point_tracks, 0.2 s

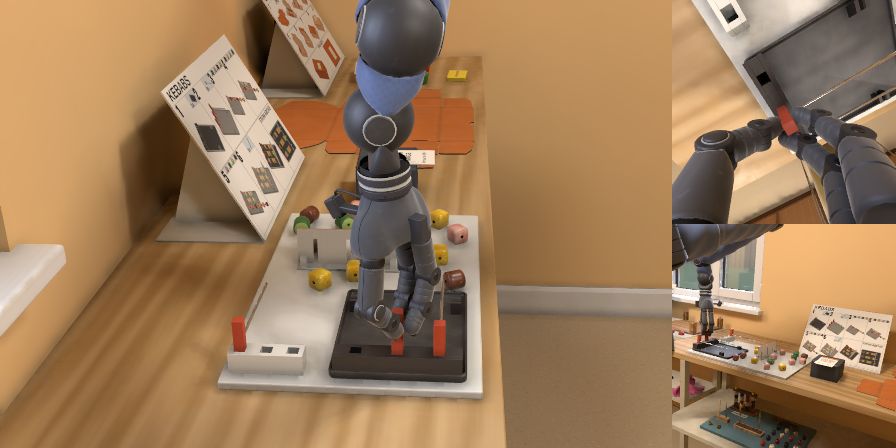R 76 116 1113, 12 87 48, 63 -43 64, 0, tips 0 -12 176, 15 16 178, -15 4 175. Base. Camera 651, -4 -91 -40
0: (389.3, 232.6, 1.056)
1: (393.1, 322.9, 1.107)
2: (402.8, 314.6, 1.120)
3: (0.000, -0.012, 0.176)
4: (0.015, 0.016, 0.178)
5: (-0.015, 0.004, 0.175)
base: (0.000, 0.000, 0.000)

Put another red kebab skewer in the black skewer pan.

0: (389.6, 237.6, 1.058)
1: (393.3, 327.5, 1.109)
2: (403.0, 319.2, 1.122)
3: (0.000, -0.004, 0.173)
4: (0.015, 0.005, 0.175)
